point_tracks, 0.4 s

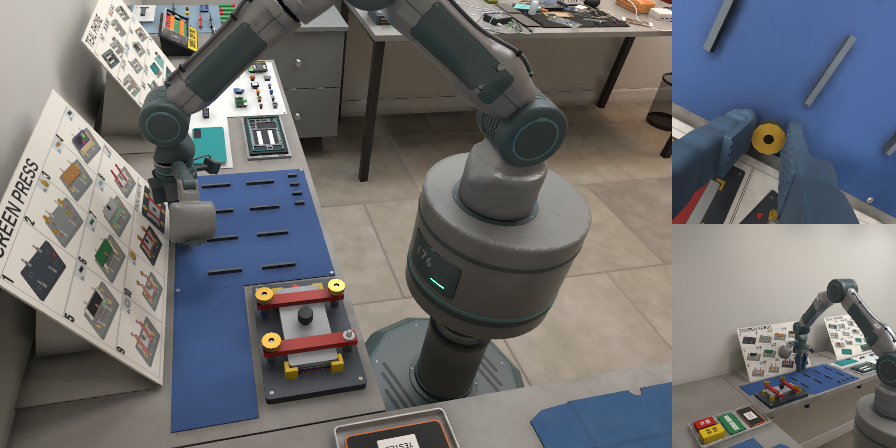R -279 27 945, -5 79 61, 47 56 -68, 26. Base. Camera 657, 6 -77 -64
0: (176.5, 183.5, 0.871)
1: (182.2, 230.2, 0.960)
2: (188.8, 244.4, 0.929)
base: (0.000, 0.000, 0.000)

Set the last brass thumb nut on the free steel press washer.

0: (180.8, 170.0, 0.837)
1: (185.3, 221.2, 0.923)
2: (195.6, 232.6, 0.899)
